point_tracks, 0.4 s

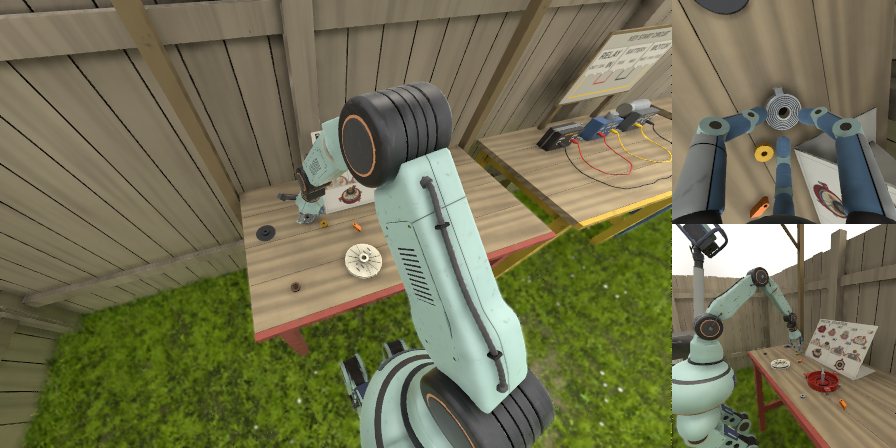R -104 -41 825, -18 33 93, 49 -79 37, 39, tips 0 -30 148, 23 14 148, -22 12 147. Base. Camera 1492, 0 -59 -81
0: (309.2, 197.6, 0.714)
1: (302.5, 218.0, 0.814)
2: (311.2, 205.7, 0.836)
3: (0.000, -0.030, 0.148)
4: (0.023, 0.014, 0.148)
5: (-0.022, 0.012, 0.147)
base: (0.000, 0.000, 0.000)

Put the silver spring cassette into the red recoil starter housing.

0: (303.0, 193.4, 0.758)
1: (299.5, 223.5, 0.832)
2: (312.5, 207.0, 0.879)
3: (0.000, -0.044, 0.146)
4: (0.037, 0.022, 0.147)
5: (-0.038, 0.021, 0.147)
